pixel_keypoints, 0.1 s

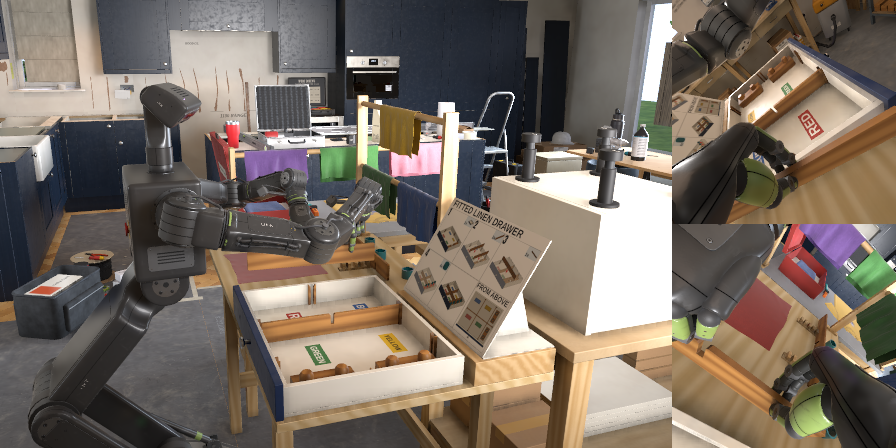R 42 69 1784, 0 96 28, -30 -26 92, 2, tips 16 32 124, 26 49 124, 7 48 125, -10 43 56, -22 42 50. L -110 82 1737, 0 96 27, -31 -26 91, 2, tips 17 -36 124, 28 -52 126, 6 -54 124, -10 -43 56, -22 -42 51. Base. Camera 717, 0 -96 -28

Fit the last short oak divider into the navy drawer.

R513475497514533500512532495t500532486i495489494m498485490r500500500l501499501 L461481497461539495462541499t504467484i491517492m499513493r500500500l501500500 B494467500
